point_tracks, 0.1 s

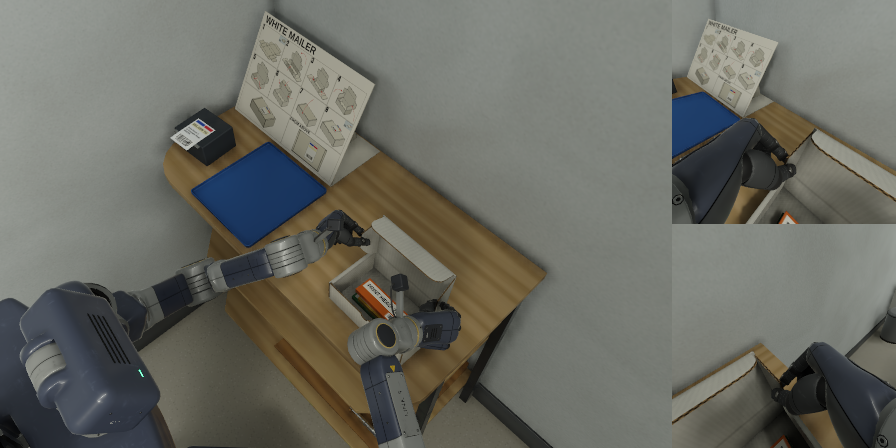R 208 165 1145, 15 -19 97, 98 16 -12, 0, tips 18 38 125, 16 54 126, 7 45 63, -10 43 56, -22 41 51. L 60 32 1243, 74 34 58, 9 80 -59, 0, tips 18 -39 125, 16 -55 126, 6 -45 63, -10 -43 56, -22 -42 51. Base. Camera 2019, 0 -60 -80
0: (439.7, 326.7, 1.029)
1: (433.2, 304.1, 1.146)
2: (443.2, 305.8, 1.144)
3: (0.018, 0.038, 0.125)
4: (0.016, 0.054, 0.126)
5: (0.007, 0.045, 0.063)
6: (-0.010, 0.043, 0.056)
7: (-0.022, 0.041, 0.051)
10: (320.8, 218.8, 1.174)
11: (363.0, 241.3, 1.237)
12: (361.9, 233.8, 1.249)
13: (0.018, -0.039, 0.125)
14: (0.016, -0.055, 0.126)
15: (0.006, -0.045, 0.063)
16: (-0.010, -0.043, 0.056)
17: (-0.022, -0.042, 0.051)
base: (0.000, 0.000, 0.000)

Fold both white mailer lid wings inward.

0: (439.3, 325.7, 1.032)
1: (431.9, 303.3, 1.150)
2: (442.0, 305.0, 1.148)
3: (0.017, 0.035, 0.125)
4: (0.016, 0.057, 0.126)
6: (-0.011, 0.042, 0.056)
7: (-0.021, 0.041, 0.051)
10: (322.6, 219.8, 1.175)
11: (364.6, 243.0, 1.238)
12: (363.6, 235.5, 1.250)
13: (0.017, -0.036, 0.124)
14: (0.016, -0.057, 0.126)
15: (0.006, -0.044, 0.064)
